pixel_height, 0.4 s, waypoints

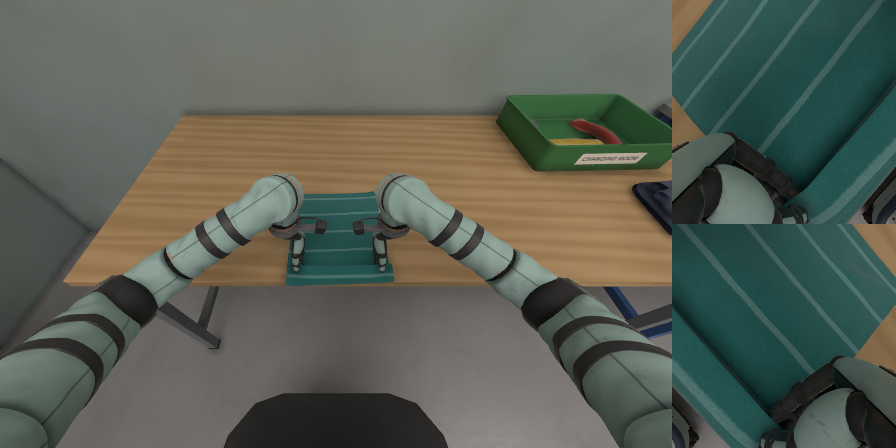R 103 515 284, 3 81 -58, -4 58 81, 3, tips 13 32 105, 18 45 106, 3 48 106. L -89 515 283, -2 81 -59, -3 -59 -81, 1, tips 13 -32 104, 18 -46 106, 3 -45 105. Base. Head 0 43. Camera 541, 0 78 62, 100 0 0

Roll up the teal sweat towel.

R379263026526498503538t500481500i500521500m500517499 L297263026527503498540t500519501i500480500m501479500 B500500500
